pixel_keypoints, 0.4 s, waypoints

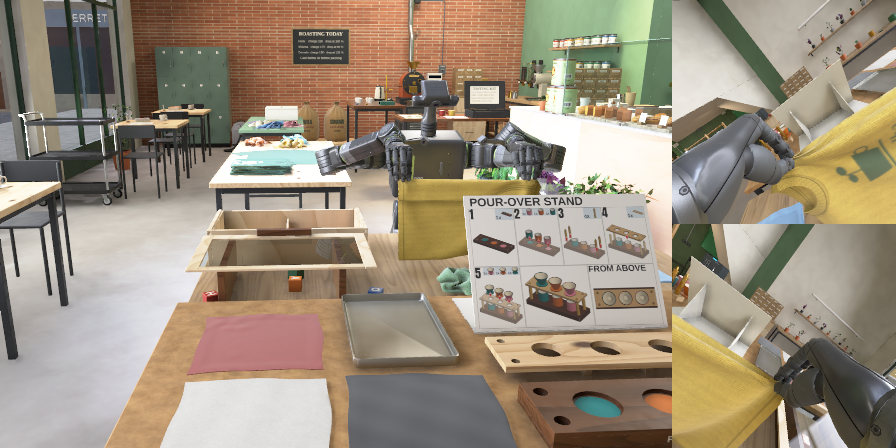R 206 -136 1712, 4 94 -35, 4 -35 -93, 0, tips 15 38 124, 21 51 126, 5 51 127, -12 47 122, -28 49 109. L 563 -141 1733, 4 94 -35, -5 35 94, 0, tips 16 -37 124, 21 -50 126, 9 -51 126, -12 -47 122, -27 -49 109. Base. Camera 1391, 0 -97 -26

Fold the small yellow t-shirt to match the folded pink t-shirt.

R563390524566444523567439523t507542475i497473486m500486492r500501500l500500500 L676389524681443525684437520t506459476i497525487m496512492r500500500l500500500 B500500500
